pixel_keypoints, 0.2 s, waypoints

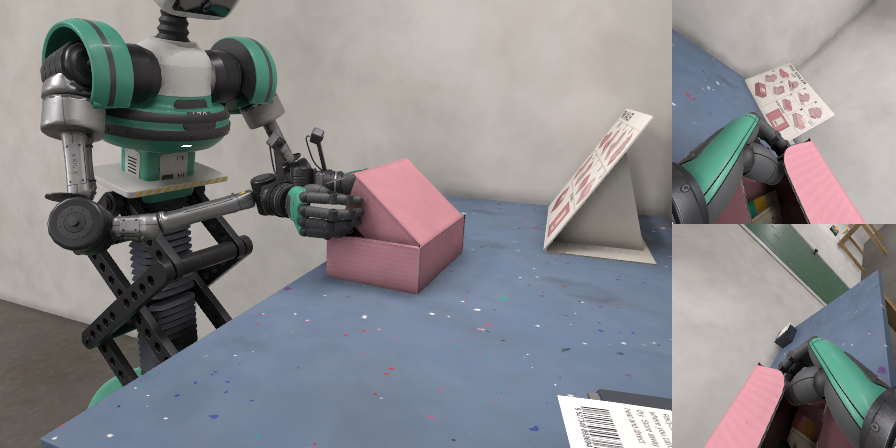R 32 -32 840, 97 8 -25, -26 22 -94, 0, tips 15 39 124, 22 52 124, 3 52 125, -13 50 122, -28 50 109. L 142 -79 1031, 73 19 -66, -69 19 -70, 6, tips 15 -35 124, 22 -56 127, 5 -56 125, -13 -54 122, -27 -52 108. Base. Camera 1089, 1 -97 -25

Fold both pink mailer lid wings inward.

R450462501522470502519473502t501523490i498488495m501491496r501497499l500499500 L526427499563443490579437508t500512500i500480497m500487500r500485500l499484501 B500500500
